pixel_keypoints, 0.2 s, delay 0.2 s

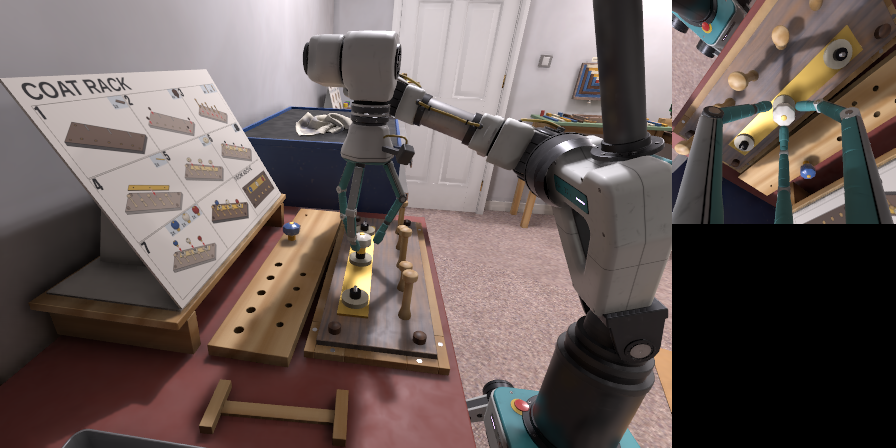R 46 26 638, -3 91 42, -99 3 -13, 41, tips 0 -28 200, 23 14 200, -23 13 200. Base. Camera 362, 3 -91 -42

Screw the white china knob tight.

R529424501533518505516521497t500508500i494496500m508495500 B500500500
